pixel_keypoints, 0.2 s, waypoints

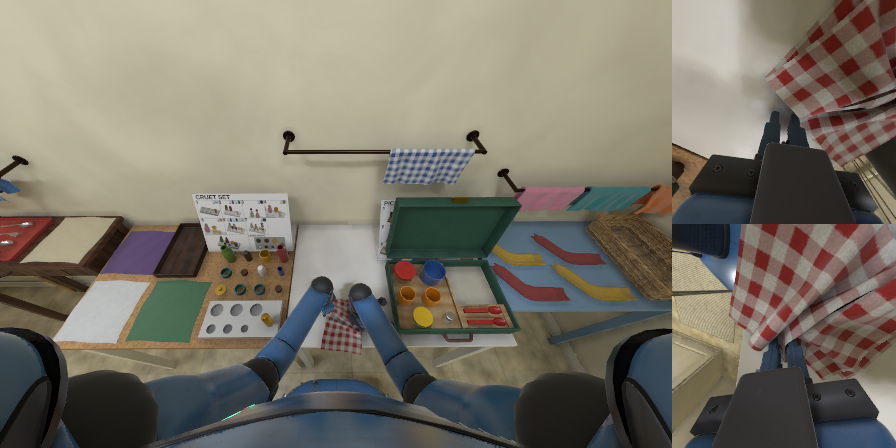R 98 406 887, 8 77 64, -47 -53 70, 14. L -48 354 929, 0 63 78, 48 68 -55, 15. Base. Head 0 50. Camera 962, 0 -63 -78

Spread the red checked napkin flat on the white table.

R521619517525649516518634523 L486609506489630505486619505 B500500500 E499500
